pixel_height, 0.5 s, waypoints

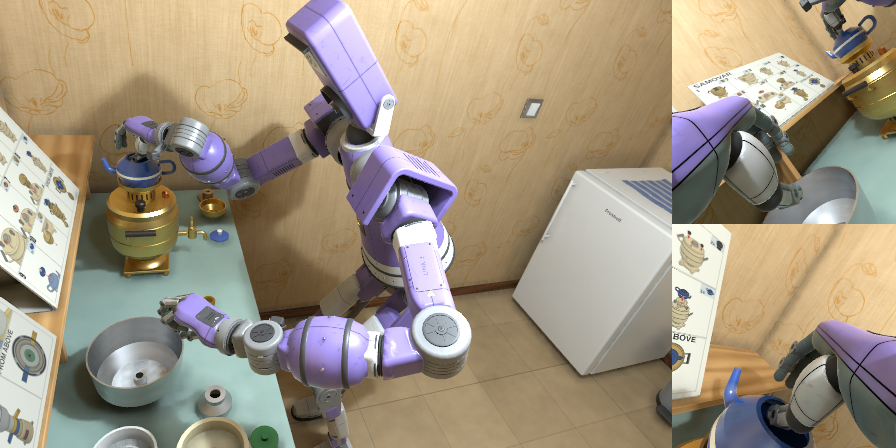R -426 567 1033, -49 83 27, -69 -56 47, 27, tips 14 26 124, 23 68 125, 6 68 125, -10 40 66. L -197 708 630, -58 77 28, 69 64 -34, 34, tips 15 -23 124, 24 -71 125, 6 -71 125, -10 -40 66. Base. Camera 909, 9 56 83, 99 -16 0

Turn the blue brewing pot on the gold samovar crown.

R125140374501471500502t500499500i500501500m500501500r500500500 L177323201500501500501t500500500i500500500m500499500r500500500 B500500500
